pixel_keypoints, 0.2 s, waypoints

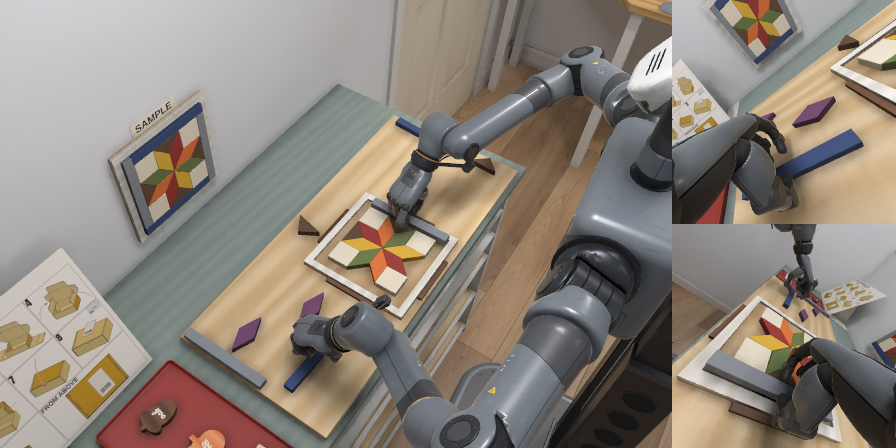R 164 -11 1477, 0 64 77, -71 55 -45, 7, tips 17 29 108, 25 60 109, 6 45 64, -14 42 56. L -37 249 1268, -1 64 77, 88 37 -30, 15, tips 18 -25 108, 26 -68 109, 6 -44 75, -13 -40 67. Camera 1181, 1 -63 -77

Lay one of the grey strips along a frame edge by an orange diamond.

R574440501572489499567496502t501508497i500493496m500500500r500500500 L480643505490696504473683506t500500500i500500500m500499499r500500500
